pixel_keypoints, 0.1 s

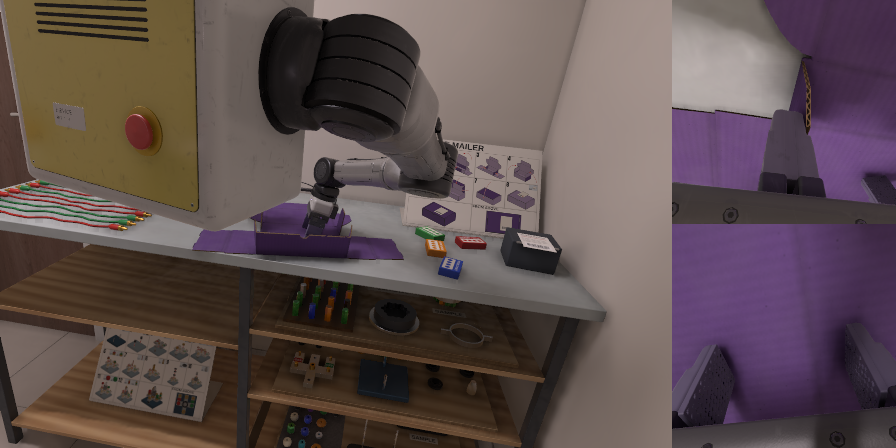R -70 21 1074, -34 89 30, -11 -35 93, 86. L -214 -50 1089, -10 93 34, 99 6 14, 0. Base. Camera 415, 10 -93 -34

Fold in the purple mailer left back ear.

R488455501475527497472504504 L432413504434477504427476504 B500500500
